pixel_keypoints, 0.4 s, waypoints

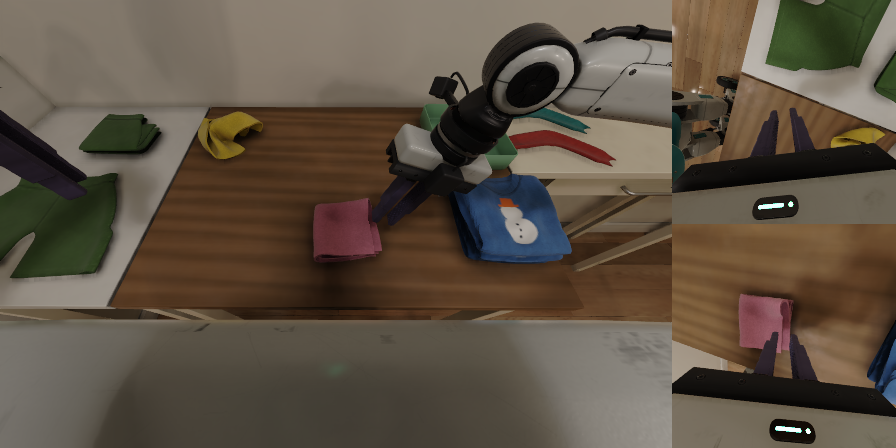R 92 -16 419, -33 49 81, 95 18 27, 22. L -391 -61 330, 0 49 87, -50 -76 43, 22. Base. Head 0 58. Camera 422, 0 -53 -85

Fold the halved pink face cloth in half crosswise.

R591404447541475466562481461
